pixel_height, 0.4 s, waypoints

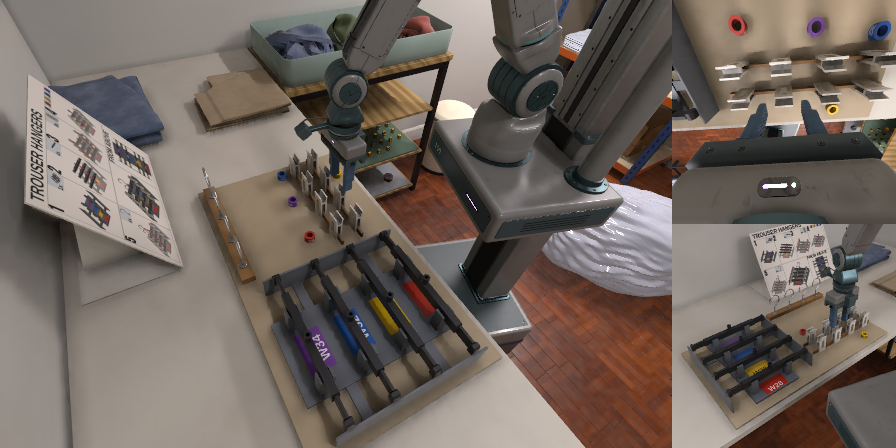R 32 546 625, 1 100 -1, -48 1 88, 48. Base. Camera 647, 3 75 66, 100 -4 0

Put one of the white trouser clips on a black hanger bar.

R339186073501501500500 B500500500
